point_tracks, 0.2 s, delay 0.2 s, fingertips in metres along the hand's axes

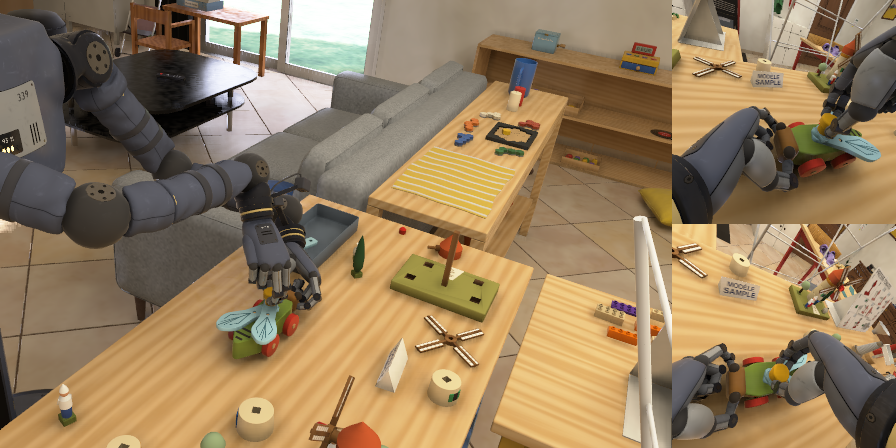R -118 125 1165, -12 87 49, 46 48 -75, 23, tips 16 27 124, 23 65 126, 6 64 125, -11 43 56, -22 42 51. L -101 161 1241, -43 83 -35, -89 -31 35, 27, tips 16 -19 107, 17 -76 108, 6 -45 63, -10 -43 56, -22 -42 51. Camera 781, 11 -87 -49
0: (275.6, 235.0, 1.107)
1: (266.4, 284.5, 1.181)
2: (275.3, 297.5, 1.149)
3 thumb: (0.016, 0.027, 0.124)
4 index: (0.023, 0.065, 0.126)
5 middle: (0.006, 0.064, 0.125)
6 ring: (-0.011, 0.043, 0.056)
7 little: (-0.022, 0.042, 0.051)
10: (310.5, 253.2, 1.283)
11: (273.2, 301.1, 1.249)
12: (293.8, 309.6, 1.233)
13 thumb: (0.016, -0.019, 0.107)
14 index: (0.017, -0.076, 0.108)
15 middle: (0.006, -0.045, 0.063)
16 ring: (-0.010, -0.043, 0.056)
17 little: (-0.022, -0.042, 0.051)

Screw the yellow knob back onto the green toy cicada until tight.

0: (275.6, 235.7, 1.106)
1: (266.7, 287.4, 1.174)
2: (274.3, 295.4, 1.156)
3 thumb: (0.022, 0.057, 0.113)
4 index: (0.021, 0.047, 0.120)
5 middle: (0.005, 0.050, 0.119)
6 ring: (-0.011, 0.043, 0.055)
7 little: (-0.022, 0.042, 0.052)
10: (310.1, 253.2, 1.282)
11: (276.4, 302.6, 1.245)
12: (290.2, 308.2, 1.234)
13 thumb: (0.017, -0.034, 0.103)
14 index: (0.019, -0.061, 0.103)
15 middle: (0.006, -0.044, 0.063)
16 ring: (-0.011, -0.043, 0.055)
